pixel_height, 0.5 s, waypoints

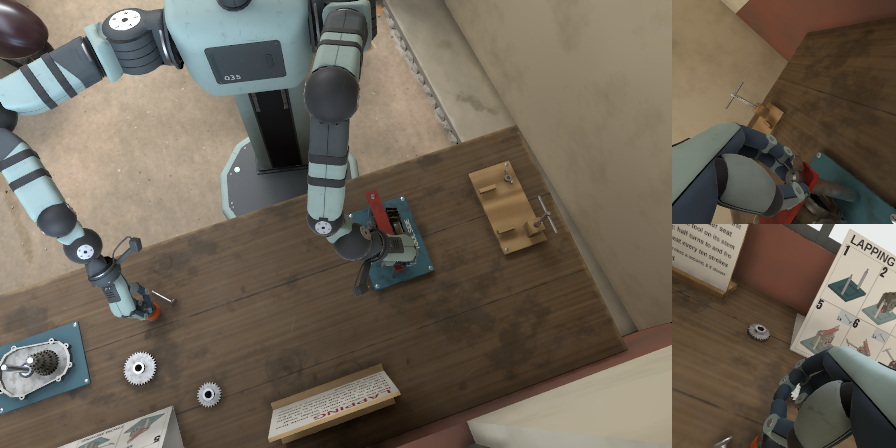R -431 1222 213, 37 93 5, 10 1 -99, 0, tips 14 33 90, 17 42 91, 6 37 57, -8 35 51. L 105 1190 298, 0 100 1, -99 0 -16, 12, tips 13 -29 105, 20 -54 106, 5 -53 106, -8 -34 56. Base. Camera 1335, -2 95 31, 100 2 0

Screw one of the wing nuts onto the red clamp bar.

R149303113t501503499i500498499m500500500r500500500 L397260144500510500488t506459472i496525488m498522488r500500497 B500500500
